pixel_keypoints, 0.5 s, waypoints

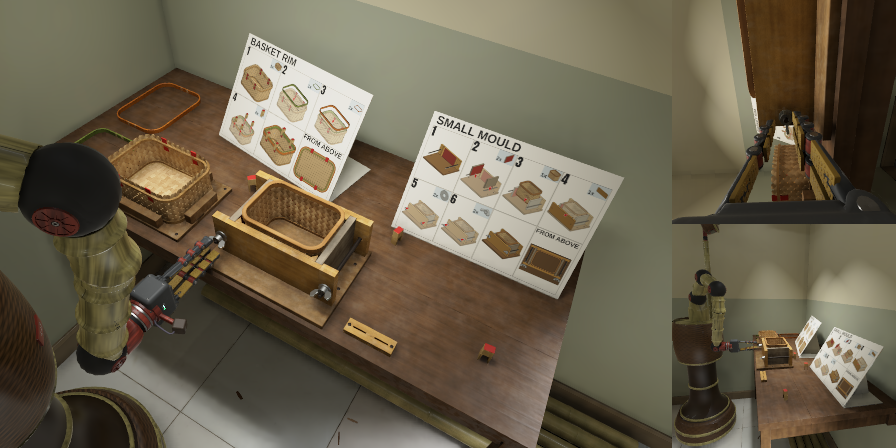R -284 58 1009, 50 -62 60, -7 67 74, 28. Base. Camera 869, 6 -66 -75

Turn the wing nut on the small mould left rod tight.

R330581485369518496370527476 B499500500
